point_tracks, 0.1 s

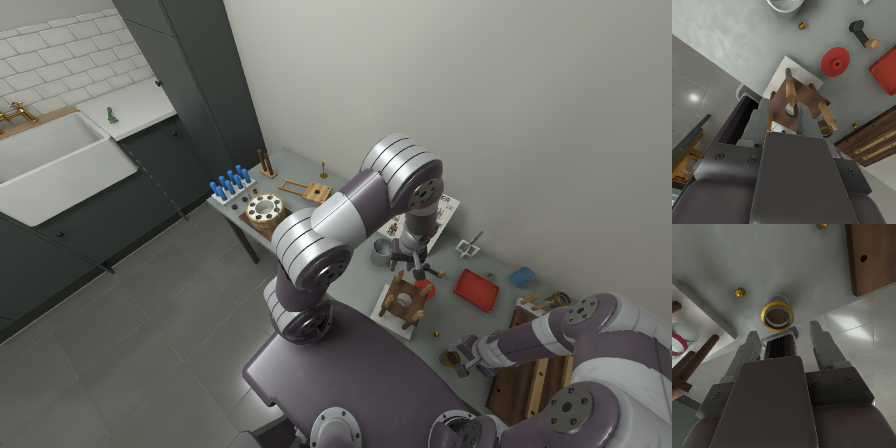R 401 424 724, 0 59 81, 62 63 -46, 70. L 209 133 743, 1 57 82, 99 10 -9, 42. Base. Head 39 54. Camera 970, 0 -58 -81
0: (482.5, 352.7, 0.627)
1: (450.4, 345.1, 0.745)
2: (475.6, 371.1, 0.703)
10: (409.1, 245.8, 0.644)
11: (409.4, 265.2, 0.740)
12: (390.1, 263.0, 0.745)
base: (0.000, 0.000, 0.000)
head: (0.676, 0.951)

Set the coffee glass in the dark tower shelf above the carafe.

0: (477.2, 351.2, 0.642)
1: (446.6, 343.7, 0.760)
2: (471.0, 369.1, 0.719)
10: (393.6, 239.1, 0.653)
11: (397.1, 260.1, 0.747)
12: (374.8, 256.2, 0.755)
head: (0.674, 0.952)
